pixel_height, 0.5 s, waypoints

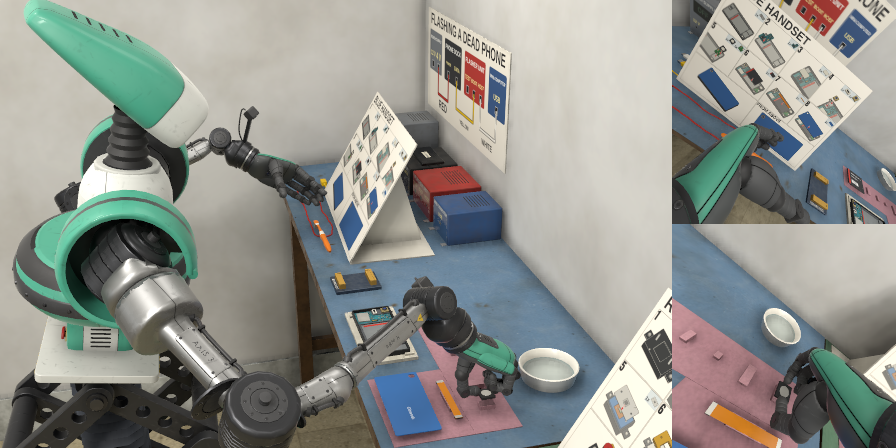R 212 820 1105, -1 100 0, 98 1 19, 10, tips 17 29 106, 18 63 108, 6 43 69, -10 41 61, -22 40 55. L -101 700 1700, 52 42 -74, -69 -30 -66, 96, tips 15 12 123, 21 -106 124, 4 -106 125, -13 -107 122, -28 -104 102. Base. Camera 842, -2 42 91, 100 4 0

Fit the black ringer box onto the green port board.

R424352032501499495498t500501499i500497499m500500500r500500500l500499500 L301192142t500500500m500500500 B500500500
